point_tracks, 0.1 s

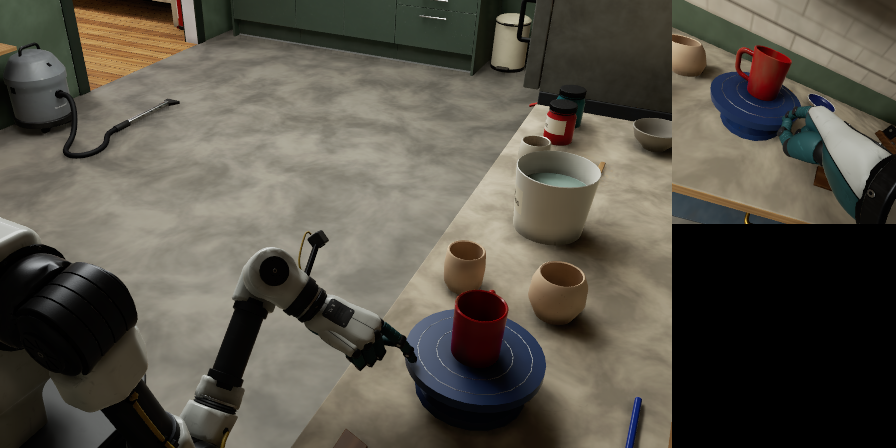R 64 210 1064, 36 72 59, 81 6 -58, 0, tips 33 78 95, 27 105 123, 5 41 64, -10 38 59, -22 37 55. Camera 818, 0 -85 -53
0: (348.8, 306.7, 0.993)
1: (370.1, 354.6, 1.069)
2: (380.8, 356.8, 1.058)
3: (0.033, 0.078, 0.095)
4: (0.027, 0.105, 0.123)
5: (0.005, 0.041, 0.064)
6: (-0.010, 0.038, 0.059)
7: (-0.022, 0.037, 0.055)

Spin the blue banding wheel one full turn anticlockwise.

0: (342.7, 296.2, 0.972)
1: (366.3, 345.3, 1.049)
2: (377.1, 347.5, 1.037)
4: (0.028, 0.109, 0.122)
